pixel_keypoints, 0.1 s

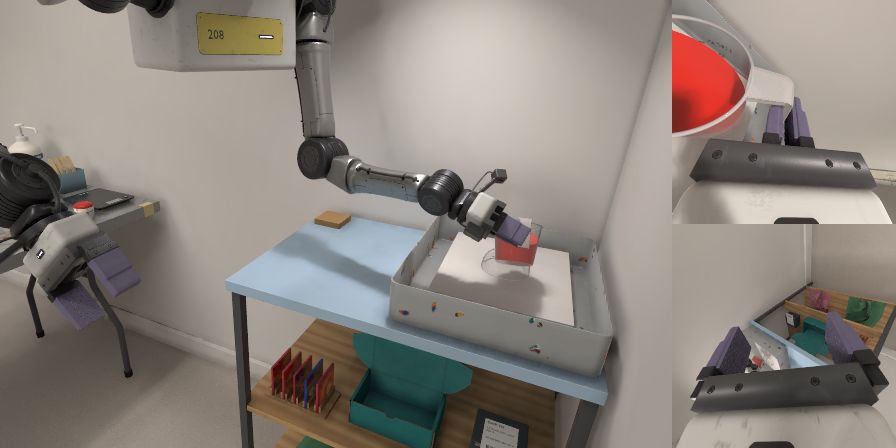R -296 96 557, 60 80 4, -70 51 51, 94. L 353 23 838, 81 50 -31, -18 -29 -94, 7. Base. Camera 518, 3 -92 -38

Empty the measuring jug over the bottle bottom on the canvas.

R210500500 L626468506683509506681514498 B500500500
